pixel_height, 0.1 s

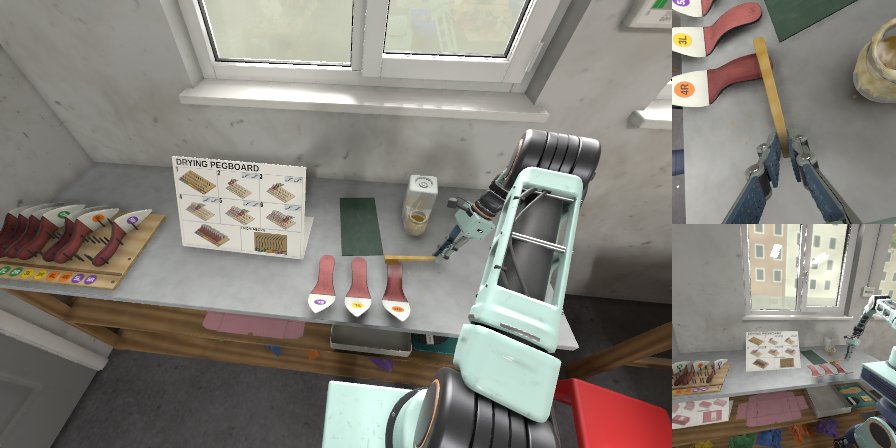R 329 719 497, -43 89 -18, 5 22 97, 13. Base. Head 6 49. Camera 762, 0 75 66, 100 0 0

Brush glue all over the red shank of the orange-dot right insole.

R445255043500500499496 B500500500 E499500
